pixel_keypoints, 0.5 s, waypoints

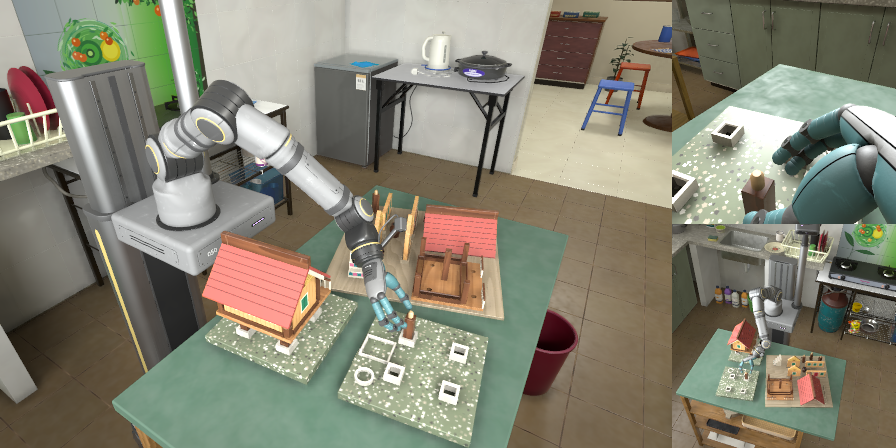R 127 168 789, 65 74 15, -38 50 -78, 41, tips 13 13 104, 18 66 105, 4 68 105. Base. Camera 641, -1 -85 -52

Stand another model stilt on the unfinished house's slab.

R486471642527519643519544644t500497500i500503500m500500500 B500500500
